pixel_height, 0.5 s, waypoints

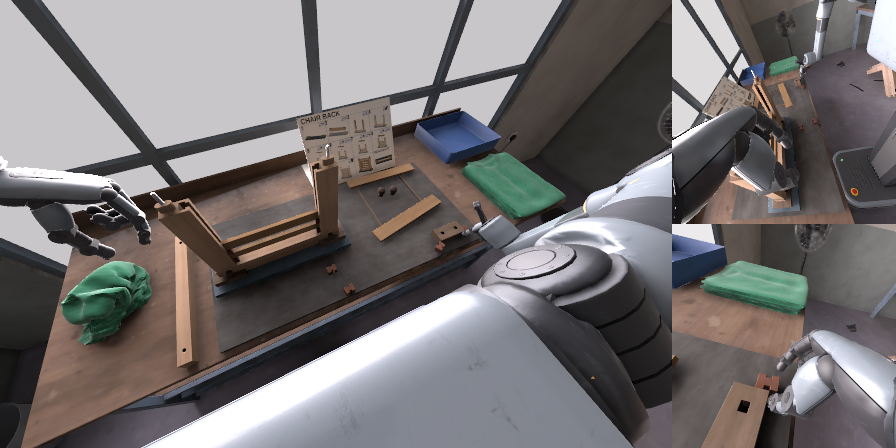R 505 698 452, -20 91 37, 96 10 27, 21, tips 17 20 124, 26 72 125, 6 44 75, -13 40 67. L -329 300 177, 14 95 -27, -76 -7 -64, 18, tips 17 -22 123, 26 -70 125, 6 -44 75, -13 -41 67. Base. Head -24 55. Camera 743, 0 82 57, 100 0 0

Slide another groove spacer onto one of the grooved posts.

R469232032500500500499t500501499i500500500m500500500r500500500 L123241442500500500499t500500500i500500500m500500499r500500500 B500500500
